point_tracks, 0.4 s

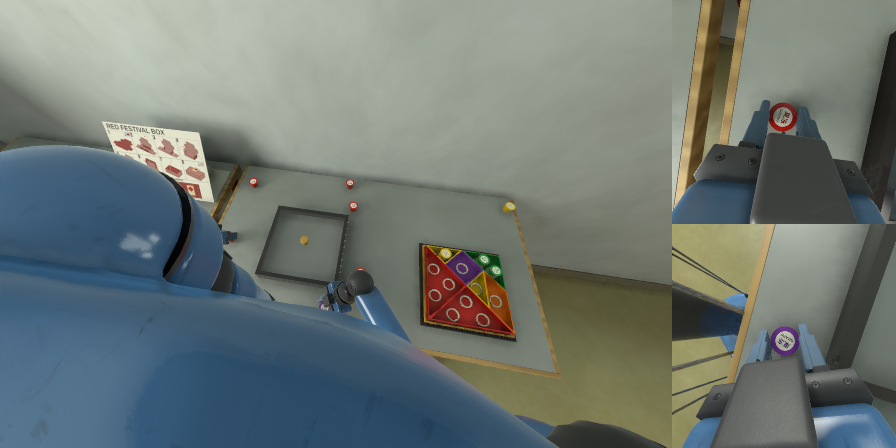R -40 287 769, -48 55 69, -28 -84 47, 41. L -434 44 906, 8 0 100, 99 13 -7, 40. Base. Camera 850, 0 -49 -87
0: (340.6, 295.0, 0.687)
1: (325.6, 315.5, 0.755)
2: (321.1, 297.7, 0.784)
10: (208.8, 235.8, 0.786)
11: (234.7, 235.0, 0.903)
12: (220.6, 233.0, 0.908)
base: (0.000, 0.000, 0.000)

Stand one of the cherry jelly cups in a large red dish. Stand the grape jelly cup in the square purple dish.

0: (341.0, 294.4, 0.679)
1: (325.7, 314.8, 0.748)
2: (321.3, 297.4, 0.775)
10: (207.9, 234.8, 0.780)
11: (233.8, 234.1, 0.897)
12: (220.2, 232.2, 0.901)
